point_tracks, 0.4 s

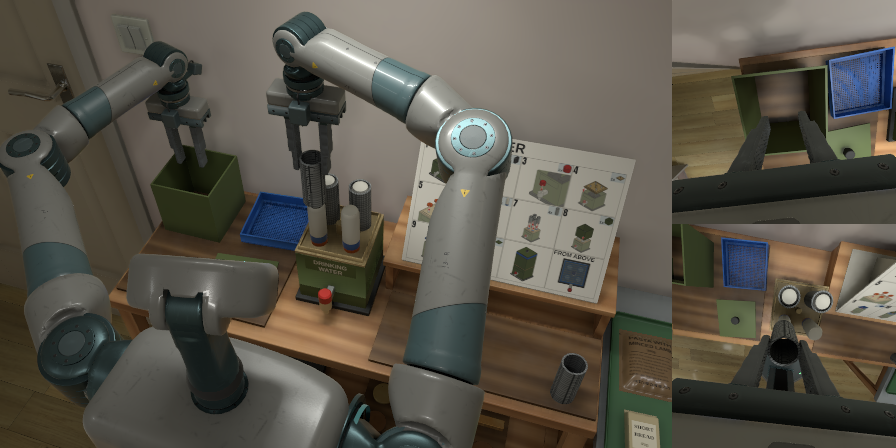R -45 -113 1219, 4 70 72, 95 19 -24, 45. L -337 -153 1519, 5 69 72, 95 18 -23, 46. Base. Camera 1175, -4 -69 -72
0: (306.3, 110.4, 1.133)
1: (294.8, 160.0, 1.227)
2: (327.5, 165.8, 1.211)
10: (179.3, 116.0, 1.432)
11: (203.3, 159.8, 1.511)
12: (177.9, 155.4, 1.527)
base: (0.000, 0.000, 0.000)

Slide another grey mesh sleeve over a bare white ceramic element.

0: (308.2, 133.5, 1.170)
1: (297.8, 180.3, 1.263)
2: (328.1, 185.8, 1.248)
10: (179.2, 116.0, 1.432)
11: (203.3, 159.8, 1.511)
12: (177.8, 155.4, 1.527)
